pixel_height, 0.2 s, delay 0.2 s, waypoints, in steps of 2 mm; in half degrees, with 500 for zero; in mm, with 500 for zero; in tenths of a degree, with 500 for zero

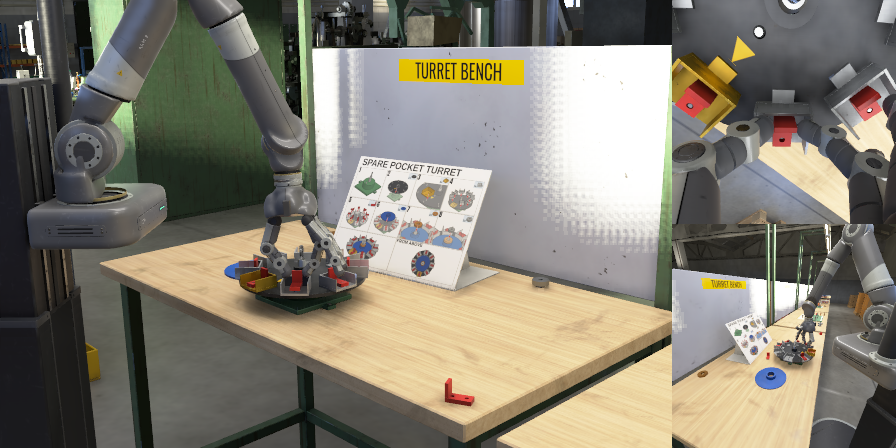R -100 483 1648, 5 99 -9, 100 -6 -6, 21, tips 0 -22 175, 30 98 176, 0 23 178, -30 94 176. Base. Camera 1450, -1 23 97, 100 3 0

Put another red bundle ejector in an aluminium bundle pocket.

R296254498500500501509t500494500i500523486m500503500r500520489 B500500500
